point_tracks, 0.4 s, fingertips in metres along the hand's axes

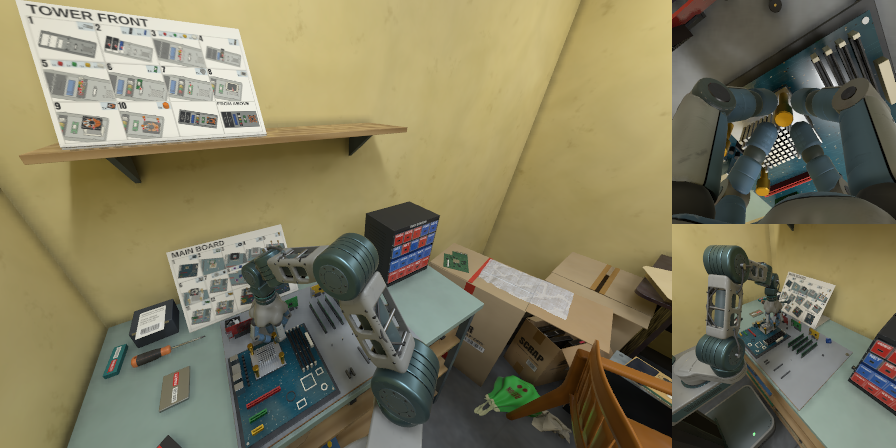R -200 351 719, 0 88 48, 69 35 -64, 23, tips 0 -21 157, 21 0 158, 0 21 157, -22 0 157. Base. Camera 739, 0 -88 -48
0: (267.2, 306.2, 0.661)
1: (269.4, 328.0, 0.733)
2: (276.3, 336.8, 0.705)
3 thumb: (0.000, -0.021, 0.157)
4 index: (0.021, 0.000, 0.158)
5 middle: (0.000, 0.021, 0.157)
6 ring: (-0.022, 0.000, 0.157)
base: (0.000, 0.000, 0.000)

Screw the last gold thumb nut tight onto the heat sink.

0: (267.2, 306.2, 0.661)
1: (270.2, 328.9, 0.730)
2: (275.4, 335.7, 0.709)
3 thumb: (0.000, -0.015, 0.157)
4 index: (0.014, 0.000, 0.158)
5 middle: (0.000, 0.015, 0.157)
6 ring: (-0.016, 0.000, 0.157)
